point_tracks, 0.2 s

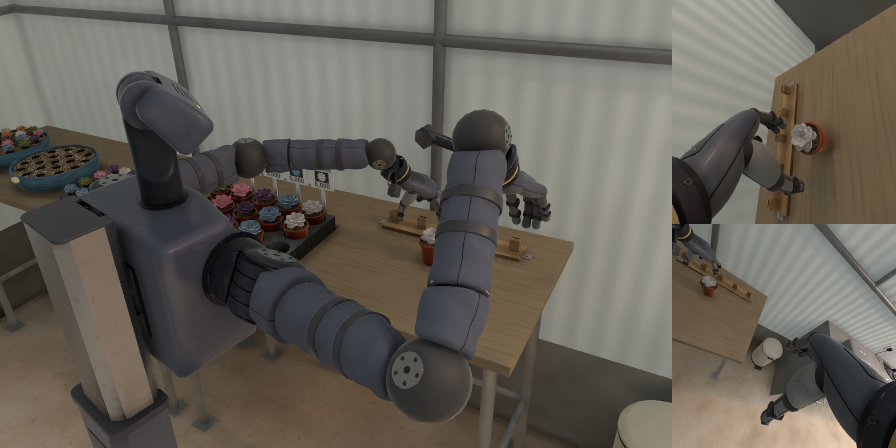R 258 14 936, 6 87 49, 69 -39 61, 96, tips 15 -12 123, 21 106 124, 4 106 125, -13 107 122, -28 104 102. L 213 -21 1513, 3 71 71, -100 7 -3, 84, tips 15 3 124, 24 -96 125, 6 -96 125, -10 -40 66, -22 -40 60. Base. Camera 875, -6 -87 -49
0: (506.9, 161.4, 0.877)
1: (480.4, 247.7, 0.900)
2: (519.1, 217.9, 0.971)
3: (0.015, -0.012, 0.123)
4: (0.021, 0.106, 0.124)
5: (0.004, 0.106, 0.125)
6: (-0.013, 0.107, 0.122)
7: (-0.028, 0.104, 0.102)
10: (423.0, 178.7, 1.429)
11: (399.0, 216.3, 1.512)
12: (439.9, 213.3, 1.515)
13: (0.015, 0.003, 0.124)
14: (0.024, -0.096, 0.125)
15: (0.006, -0.096, 0.125)
16: (-0.010, -0.040, 0.066)
17: (-0.022, -0.040, 0.060)
base: (0.000, 0.000, 0.000)

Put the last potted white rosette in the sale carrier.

0: (506.8, 161.5, 0.877)
1: (480.3, 247.7, 0.900)
2: (518.9, 217.9, 0.971)
10: (434.9, 184.6, 1.432)
11: (410.7, 221.8, 1.516)
12: (451.5, 218.7, 1.518)
16: (-0.010, -0.040, 0.065)
17: (-0.021, -0.040, 0.060)
